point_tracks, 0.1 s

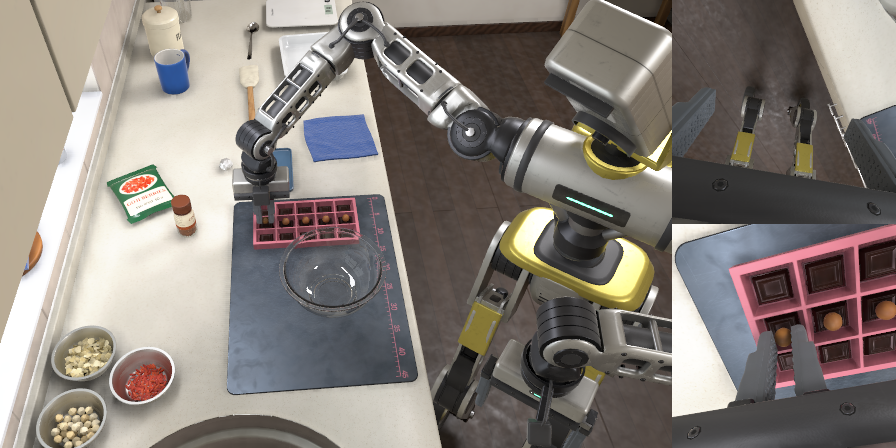R -150 -16 1337, 0 68 73, 100 -5 5, 14. L 248 258 829, 0 68 73, -83 -41 38, 110. Base. Camera 1011, 0 -68 -73
0: (259.4, 173.8, 1.249)
1: (256.1, 215.9, 1.336)
2: (272.3, 215.1, 1.338)
10: (546.4, 372.8, 0.741)
11: (478.7, 393.4, 0.854)
12: (571.8, 446.0, 0.804)
base: (0.000, 0.000, 0.000)

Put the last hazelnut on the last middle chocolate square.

0: (259.6, 175.7, 1.253)
1: (256.8, 217.5, 1.340)
2: (272.0, 216.7, 1.342)
10: (546.6, 372.7, 0.741)
11: (478.9, 393.3, 0.854)
12: (572.0, 445.9, 0.804)
